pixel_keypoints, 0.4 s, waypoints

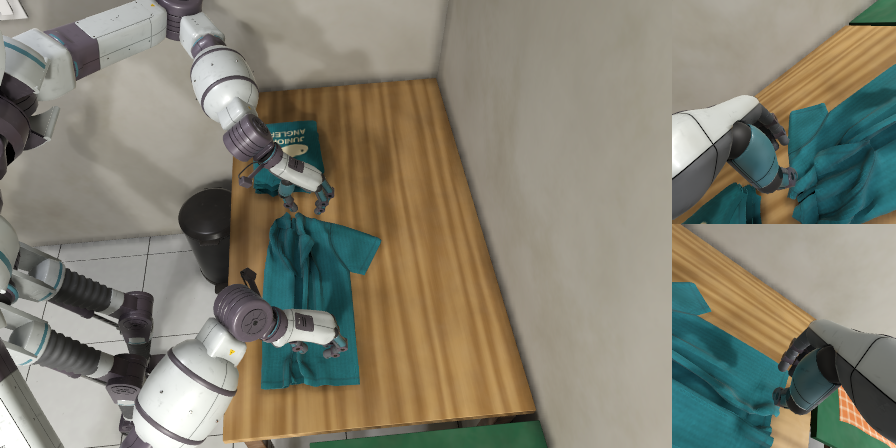R -46 260 1127, 2 58 81, 100 -7 3, 30, tips 21 34 152, 30 83 154, 6 85 154. L -76 -45 1344, 3 59 81, -100 0 4, 42, tips 22 -27 153, 30 -88 154, 6 -90 154. Base. Camera 1181, -3 -58 -81

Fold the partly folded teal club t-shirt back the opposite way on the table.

R496663510487698510507696509t500499500i500499500m500498499 L479434518473477518493481514t501491499i500506499m500504500 B500500500
